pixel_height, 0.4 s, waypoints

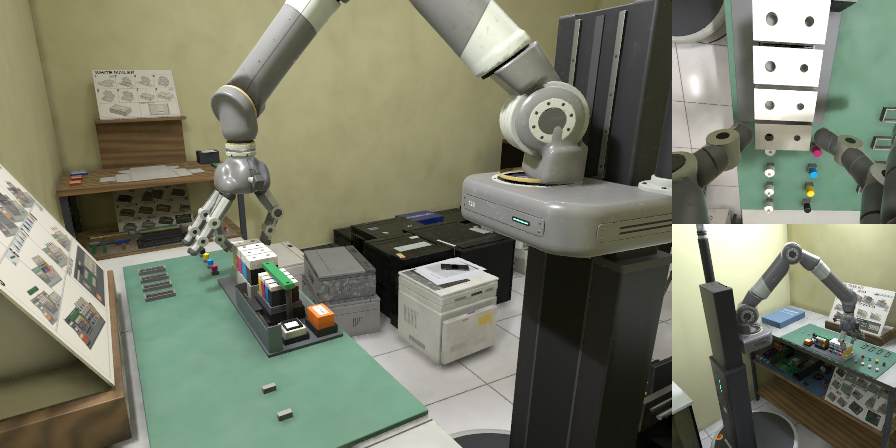R -200 292 912, -3 100 0, -89 -3 -46, 61, tips 0 -43 175, 30 113 167, 0 41 178, -30 114 166. Camera 394, -1 28 96, 100 3 0

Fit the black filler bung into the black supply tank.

R244224133500500500501t500499501i500508493m500500500r500509493
